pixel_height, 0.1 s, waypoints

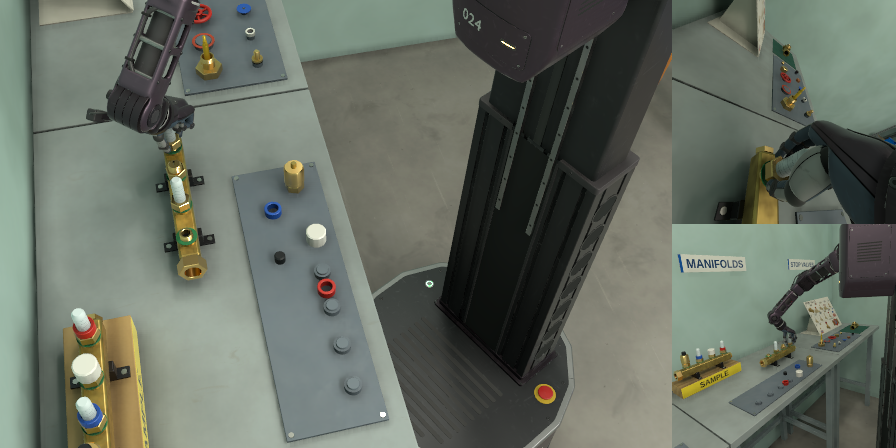R -277 1040 950, 0 100 0, 25 0 97, 24, tips 12 21 104, 20 57 105, 5 57 105, -8 36 47, -18 35 43. Base. Camera 1123, 0 80 60, 100 0 0

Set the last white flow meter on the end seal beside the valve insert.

R170139082500517500486t501517496i499492498m499491497r500500500l500500500 B500500500
